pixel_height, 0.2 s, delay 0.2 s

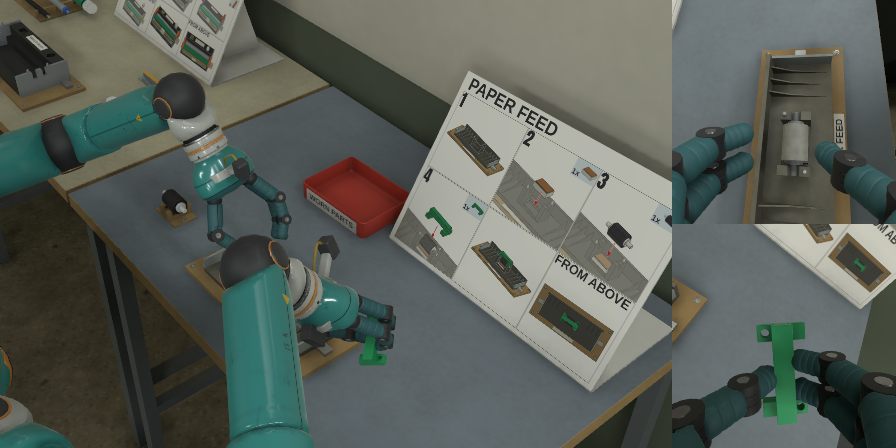R 47 804 763, 55 77 33, 82 -45 -34, 7, tips 0 -12 143, 12 12 145, -12 12 146. L -105 841 986, 47 82 -34, -76 17 -63, 43, tips 0 31 145, 12 -29 147, -12 -29 147. Base. Camera 957, 0 63 77, 100 -1 0

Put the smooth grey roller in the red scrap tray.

R370333153500500500493t500527484i500478489m500476488 L262242115499501499501t500500500i500500500m500500500
